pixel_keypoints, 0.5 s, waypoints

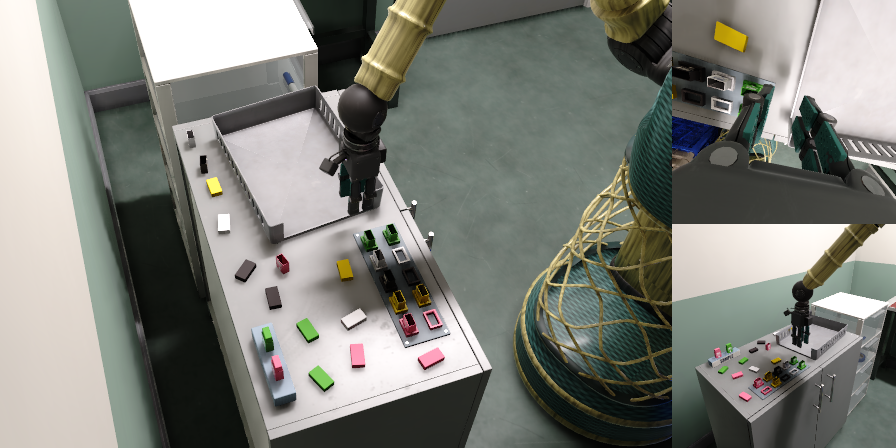R 40 -56 1548, -3 63 77, -34 -73 59, 36. Base. Camera 1264, 2 -63 -78

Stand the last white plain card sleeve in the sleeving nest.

R436319527442400526433372526
